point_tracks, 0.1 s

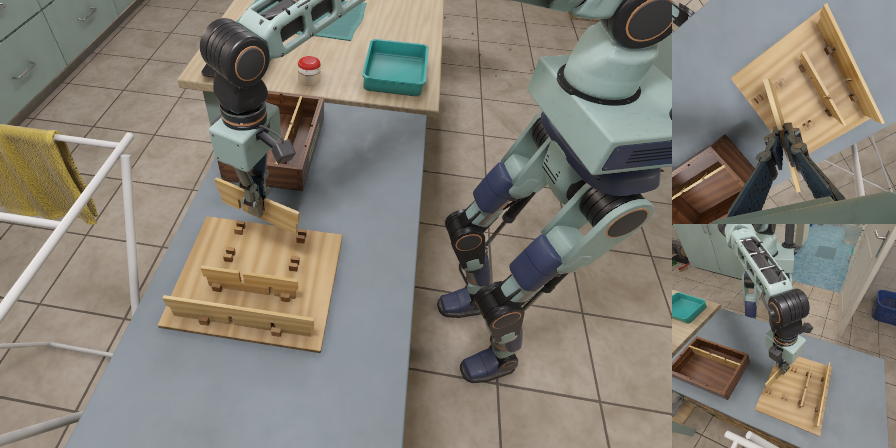R -136 -36 799, -3 64 76, -46 67 -58, 5. Base. Camera 720, 2 -65 -76
0: (248.5, 148.9, 0.707)
1: (260.6, 197.5, 0.806)
2: (252.4, 206.9, 0.792)
base: (0.000, 0.000, 0.000)

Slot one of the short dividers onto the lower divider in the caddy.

0: (250.5, 134.6, 0.730)
1: (263.2, 185.1, 0.827)
2: (254.3, 190.6, 0.818)
